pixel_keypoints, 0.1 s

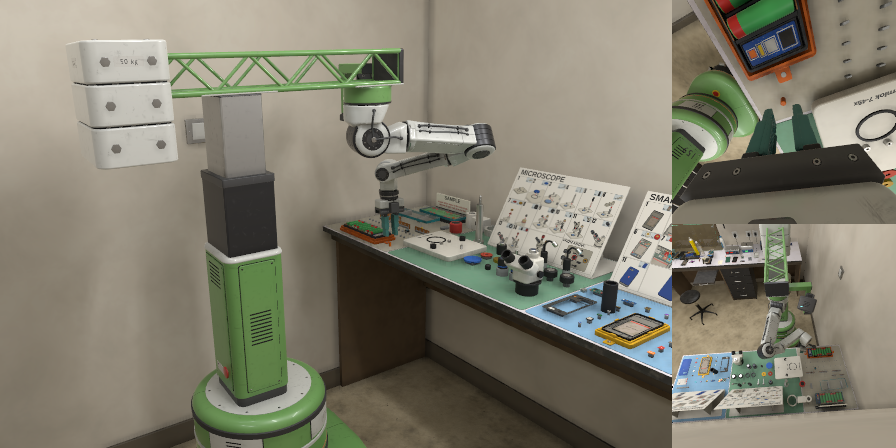R 196 29 2103, 5 98 21, 93 -13 36, 26. Base. Camera 671, -3 -96 -28

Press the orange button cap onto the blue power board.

R553470500547519504558516504 B500500500
